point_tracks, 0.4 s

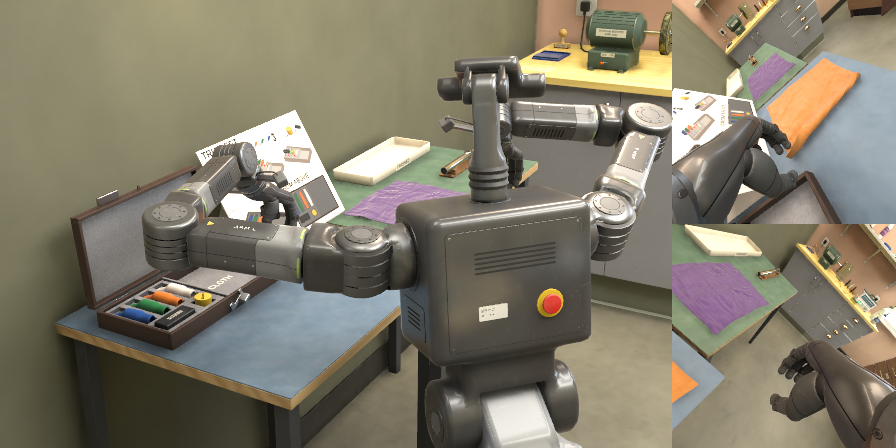R 345 -72 2029, 3 93 38, 37 -36 86, 31, tips 15 24 124, 21 70 125, 4 70 125, -12 71 122, -28 73 109. L -120 25 1976, 3 93 38, -60 32 -74, 32, tips 15 -23 124, 24 -70 125, 6 -70 125, -10 -40 66, -21 -39 60. Base. Camera 862, -2 -93 -37
0: (494.9, 137.3, 1.984)
1: (490.2, 194.0, 2.007)
2: (495.5, 186.3, 2.051)
3: (0.015, 0.024, 0.124)
4: (0.021, 0.070, 0.125)
5: (0.004, 0.070, 0.125)
6: (-0.012, 0.071, 0.122)
7: (-0.028, 0.073, 0.109)
10: (275.8, 181.6, 1.931)
11: (270.8, 238.8, 1.957)
12: (286.5, 230.9, 1.996)
13: (0.015, -0.023, 0.124)
14: (0.024, -0.070, 0.125)
15: (0.006, -0.070, 0.125)
16: (-0.010, -0.040, 0.066)
17: (-0.021, -0.039, 0.060)
base: (0.000, 0.000, 0.000)

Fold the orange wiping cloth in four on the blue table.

0: (456.5, 162.0, 2.013)
1: (449.8, 217.3, 2.038)
2: (460.7, 210.0, 2.077)
7: (-0.027, 0.073, 0.109)
10: (300.6, 172.1, 2.019)
11: (294.9, 226.9, 2.045)
12: (310.3, 219.8, 2.082)
14: (0.024, -0.070, 0.126)
15: (0.006, -0.069, 0.124)
16: (-0.010, -0.041, 0.066)
